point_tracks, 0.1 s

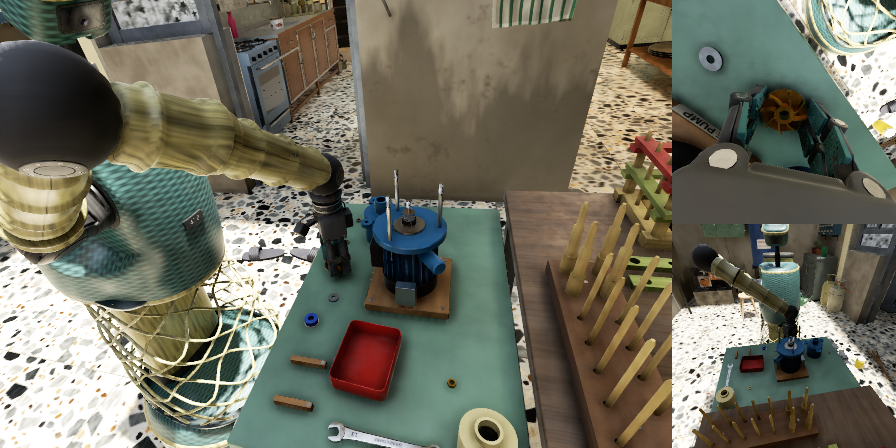R 0 86 884, 12 81 57, -26 -53 81, 55. Camera 597, -13 -81 -57
0: (328.6, 217.7, 0.816)
1: (339.4, 268.5, 0.854)
2: (331.3, 249.6, 0.914)

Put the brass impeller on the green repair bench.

0: (329.1, 221.8, 0.822)
1: (339.6, 271.3, 0.862)
2: (332.2, 253.8, 0.918)
